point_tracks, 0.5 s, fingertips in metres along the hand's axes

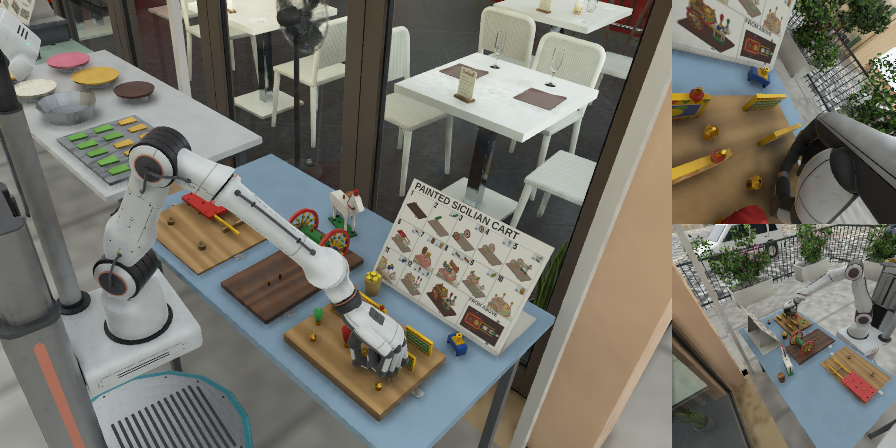R 92 343 1305, -9 90 43, 96 18 -19, 0, tips 24 51 154, 26 80 156, 9 61 100, -14 57 90, -30 56 81. Base. Camera 1048, 3 -81 -59
0: (381.0, 328.6, 1.254)
1: (370.5, 370.0, 1.307)
2: (378.9, 372.1, 1.303)
3 thumb: (0.024, 0.051, 0.154)
4 index: (0.026, 0.080, 0.156)
5 middle: (0.009, 0.061, 0.100)
6 ring: (-0.014, 0.057, 0.090)
7 little: (-0.030, 0.056, 0.081)
base: (0.000, 0.000, 0.000)

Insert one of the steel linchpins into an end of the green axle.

0: (381.9, 320.6, 1.240)
1: (371.2, 362.9, 1.293)
2: (379.8, 364.9, 1.289)
3 thumb: (0.024, 0.053, 0.153)
4 index: (0.026, 0.078, 0.156)
5 middle: (0.009, 0.062, 0.094)
6 ring: (-0.014, 0.059, 0.084)
7 little: (-0.029, 0.057, 0.077)
